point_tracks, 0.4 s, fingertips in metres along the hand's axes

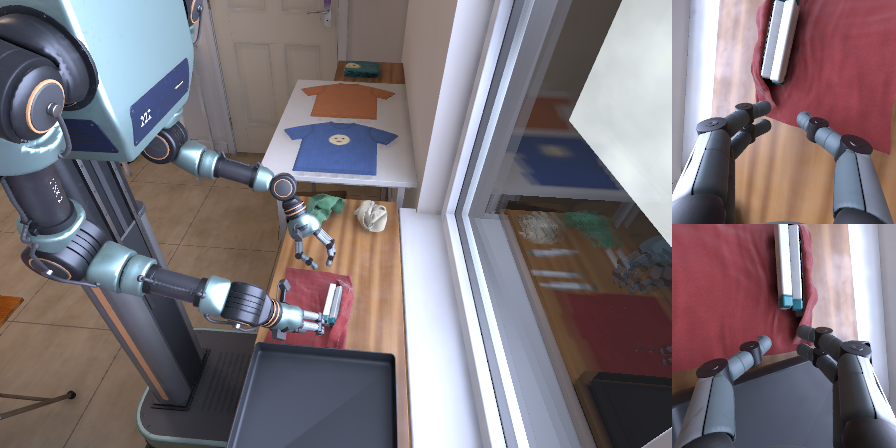R -63 247 906, 48 41 78, 88 -22 -43, 28, tips 0 -23 146, 12 22 147, -12 22 147. L -41 106 1067, 42 88 24, -89 34 30, 28, tips 0 23 145, 12 -22 147, -12 -22 146. Base. Camera 846, 1 -75 -66
0: (278.5, 316.0, 0.812)
1: (300.2, 328.0, 0.916)
2: (317.2, 326.0, 0.895)
3 thumb: (0.000, -0.023, 0.146)
4 index: (0.012, 0.022, 0.147)
5 middle: (-0.012, 0.022, 0.147)
10: (301.5, 223.3, 1.037)
11: (312.8, 263.5, 1.074)
12: (327.9, 258.2, 1.059)
13 thumb: (0.000, 0.023, 0.145)
14 index: (0.012, -0.022, 0.147)
15 middle: (-0.012, -0.022, 0.146)
base: (0.000, 0.000, 0.000)

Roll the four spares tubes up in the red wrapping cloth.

0: (278.6, 313.4, 0.806)
1: (300.3, 325.8, 0.909)
2: (317.5, 323.8, 0.889)
10: (301.4, 220.7, 1.031)
11: (312.8, 261.3, 1.067)
12: (327.9, 255.9, 1.053)
